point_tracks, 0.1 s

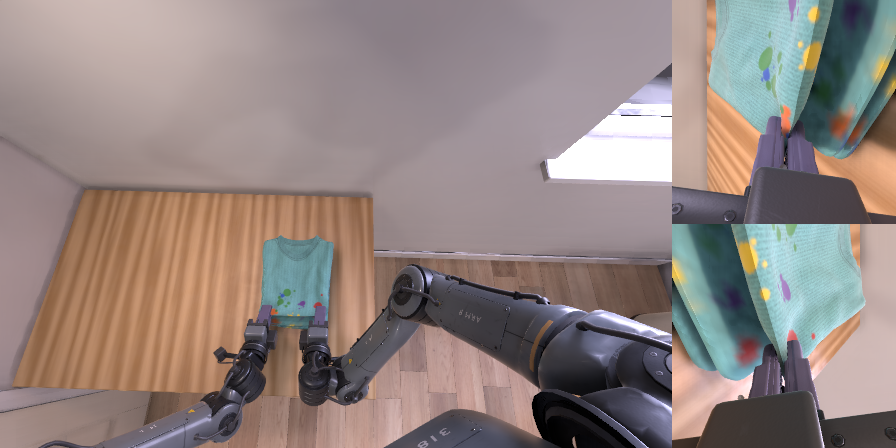R -43 247 848, 2 -49 87, 2 -87 -49, 8. L -194 244 850, 2 -48 88, -2 88 48, 7. Base. Camera 957, 0 -36 -93
0: (316.5, 348.1, 0.743)
1: (319.7, 315.3, 0.855)
2: (319.7, 308.0, 0.841)
10: (254.7, 346.3, 0.745)
11: (266.1, 313.9, 0.856)
12: (265.2, 306.8, 0.843)
base: (0.000, 0.000, 0.000)

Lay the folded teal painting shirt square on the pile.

0: (316.3, 352.4, 0.746)
1: (319.7, 317.6, 0.855)
2: (319.6, 311.4, 0.842)
10: (254.9, 350.6, 0.746)
11: (266.1, 316.3, 0.856)
12: (265.2, 310.0, 0.843)
